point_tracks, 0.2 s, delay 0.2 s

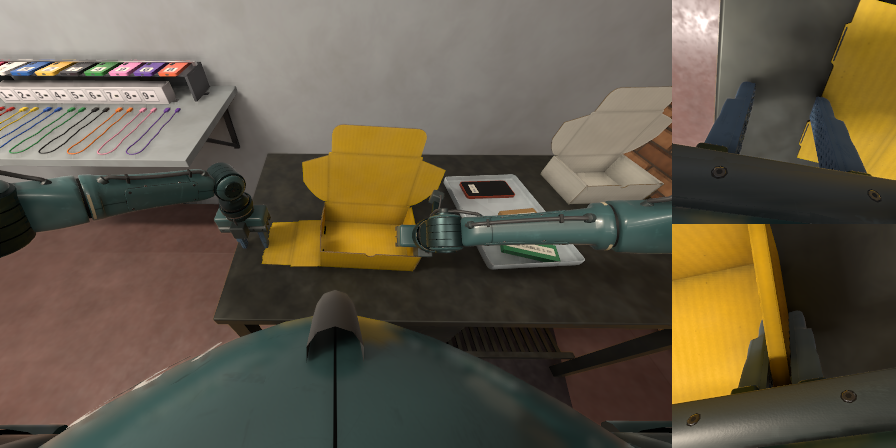R 192 38 649, -1 11 99, 100 2 1, 10. L -213 50 654, 4 64 77, 100 -1 -3, 46. Base. Head 0 50. Camera 543, 0 -65 -76
0: (425.5, 234.9, 0.529)
1: (402.6, 237.6, 0.649)
2: (414.1, 237.8, 0.649)
10: (239.1, 210.9, 0.562)
11: (266.7, 241.7, 0.653)
12: (241.8, 242.0, 0.655)
base: (0.000, 0.000, 0.000)
head: (-0.002, 0.867)

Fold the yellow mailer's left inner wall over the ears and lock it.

0: (426.6, 239.3, 0.543)
1: (405.3, 240.9, 0.662)
2: (416.0, 241.0, 0.662)
10: (237.8, 204.8, 0.576)
11: (263.0, 236.8, 0.667)
12: (239.2, 235.7, 0.669)
